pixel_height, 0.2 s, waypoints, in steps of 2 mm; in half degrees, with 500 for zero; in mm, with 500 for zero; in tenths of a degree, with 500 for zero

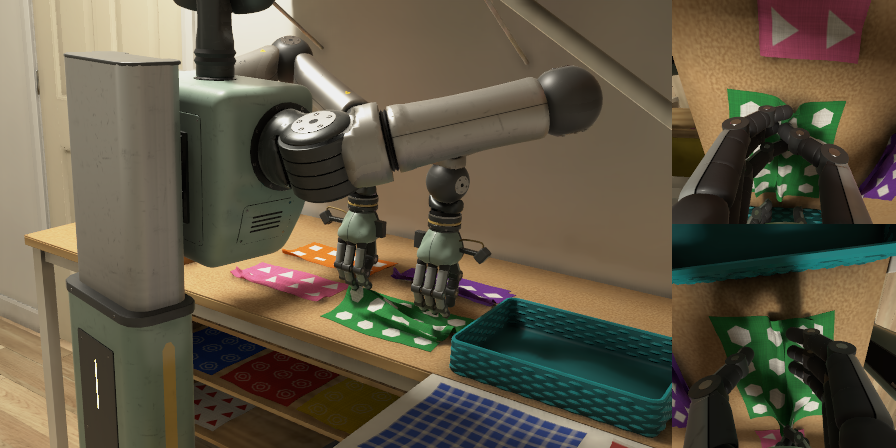R 204 534 1312, -1 100 -1, -61 -1 -79, 39, tips 0 -45 147, 23 11 146, 0 11 146, -23 11 147. L 61 534 1430, -1 100 -1, 61 1 79, 0, tips 0 2 142, 23 0 143, 0 -12 148, -23 1 143. Base. Camera 1373, 1 28 96, 100 -3 0

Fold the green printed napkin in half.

R437304419501500499509t500490498i500500500m500500500r500500500 L358279419t500493496i500500501m500512495r500500499 B500500500
